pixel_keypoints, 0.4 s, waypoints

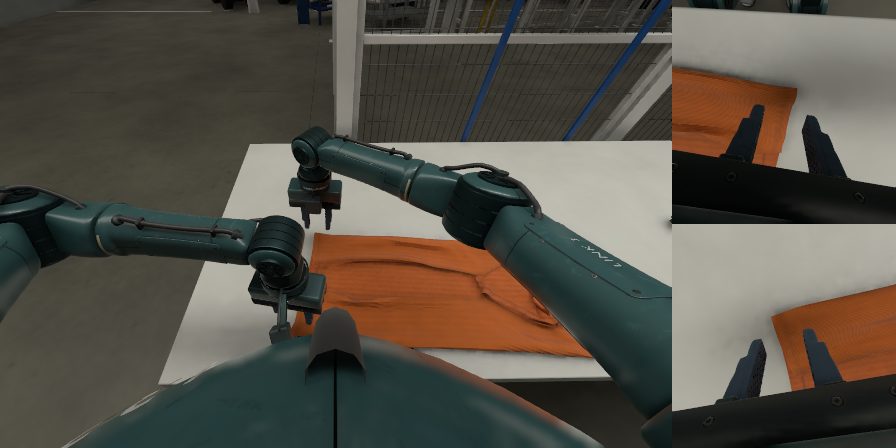R -45 -2 634, -1 67 74, 100 6 -5, 39. L -74 167 480, 0 67 74, -99 -13 11, 40. Base. Head 0 48. Camera 1336, 0 -67 -74

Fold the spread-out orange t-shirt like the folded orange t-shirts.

R481467562472516554495519555 L455605592448645572477649578 B500500500
